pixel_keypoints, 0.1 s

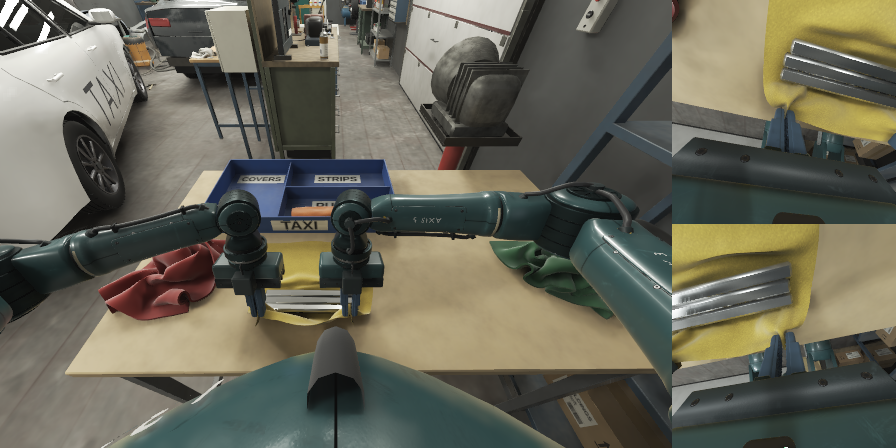R 27 167 480, 1 89 46, 100 -1 0, 8. L -153 167 478, 0 89 46, 100 0 1, 2. Base. Head 0 45. Camera 526, 0 -71 -71

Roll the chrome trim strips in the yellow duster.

R513534544507612522518612522 L416533544431613520416613519 B500500500
